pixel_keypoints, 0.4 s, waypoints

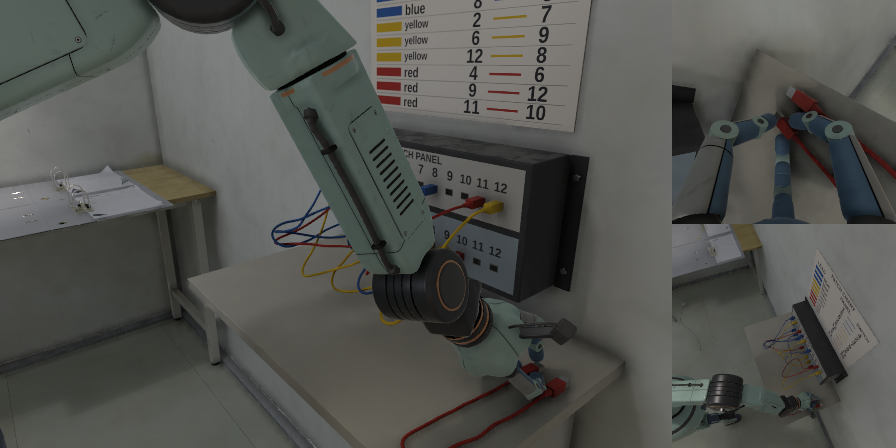R 249 186 639, 65 50 57, -56 83 -8, 19, tips 0 -19 146, 15 7 146, -16 7 146. Base. Camera 414, -3 -94 -34

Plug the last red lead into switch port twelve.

R644662502694698501683728502t500507500i497500501m504501501 B500500500
